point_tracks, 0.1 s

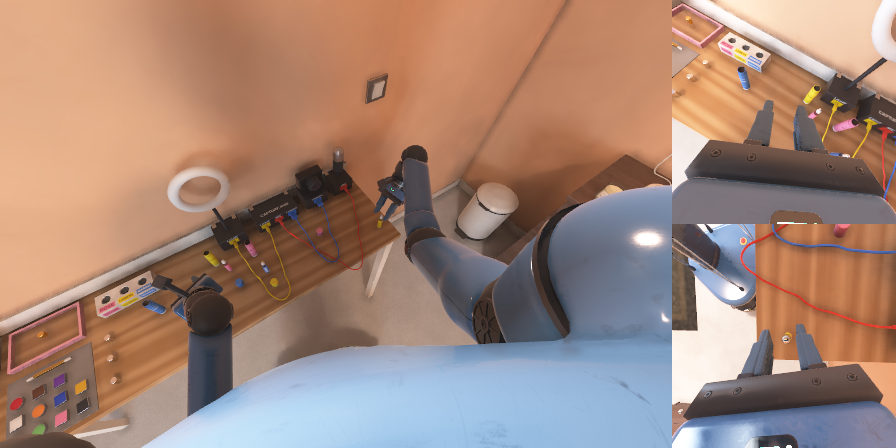R 165 -40 917, -33 73 60, -67 -63 39, 34. L -373 162 660, -62 -4 78, 58 -69 43, 31. Base. Camera 1656, 0 -53 -85
0: (397.4, 184.4, 0.844)
1: (387.1, 216.6, 0.906)
2: (375.8, 207.3, 0.927)
10: (198.9, 298.8, 0.566)
11: (197.4, 278.6, 0.671)
12: (181.0, 294.3, 0.649)
base: (0.000, 0.000, 0.000)

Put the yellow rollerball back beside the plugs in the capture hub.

0: (397.0, 186.1, 0.850)
1: (386.7, 217.9, 0.912)
2: (375.6, 208.7, 0.933)
10: (198.8, 299.1, 0.565)
11: (197.4, 278.7, 0.670)
12: (181.0, 294.5, 0.648)
